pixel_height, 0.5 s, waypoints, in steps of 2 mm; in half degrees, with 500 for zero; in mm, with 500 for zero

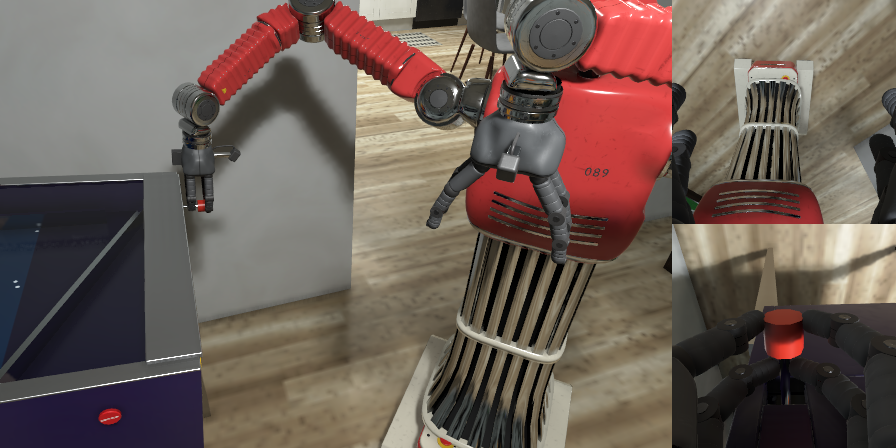R -311 611 924, -12 99 -4, 31 0 -95, 21, tips 19 -19 146, 18 19 146, -18 11 143, -18 -11 143. L 199 348 476, 0 100 0, -89 0 45, 126, tips 18 74 147, 18 -74 147, -18 -74 147, -18 74 147. Camera 1483, 0 59 81, 100 0 0

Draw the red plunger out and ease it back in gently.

R212202434500500500486t499525488i500465481m500473484r500527484 L497226567
